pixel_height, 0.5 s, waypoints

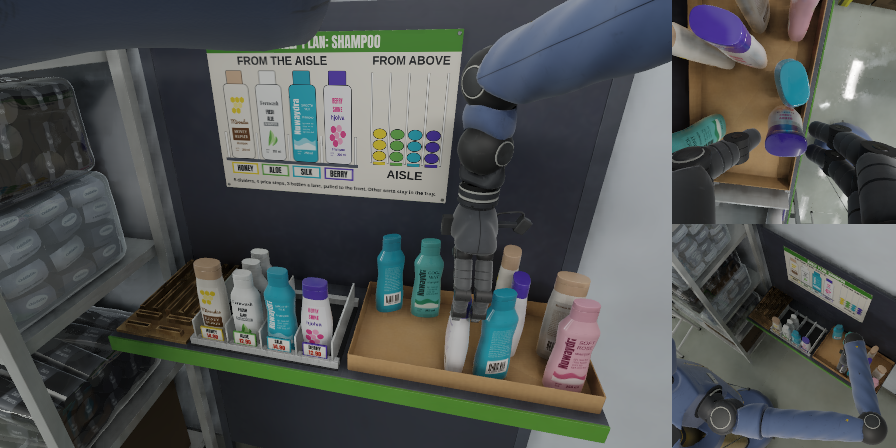R 213 432 574, 0 100 -1, -15 -1 -99, 55, tips 0 -39 177, 15 39 178, -15 38 178. Base. Camera 605, -1 45 90, 100 2 0

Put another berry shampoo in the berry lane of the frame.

R463296173500500500490t500504500i500495500m500496500 B500500500
